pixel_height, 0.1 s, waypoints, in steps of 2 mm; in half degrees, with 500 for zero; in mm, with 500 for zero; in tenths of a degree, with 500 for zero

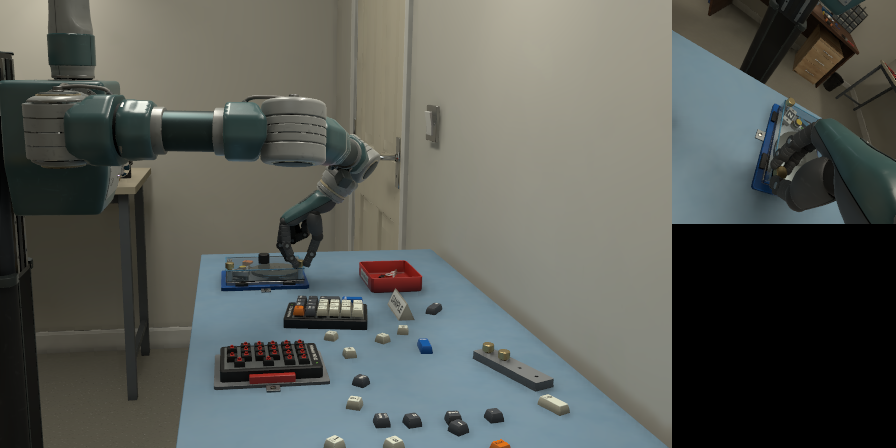R -64 343 1355, 1 100 -2, -100 1 6, 6, tips 17 36 124, 25 56 126, 6 58 125, -10 43 56, -22 42 51. Base. Camera 1246, 0 20 98, 100 -1 0

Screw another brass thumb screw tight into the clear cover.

R300259451502587499494t502510497i497493497m500494498r500500500l501498501 B500499500
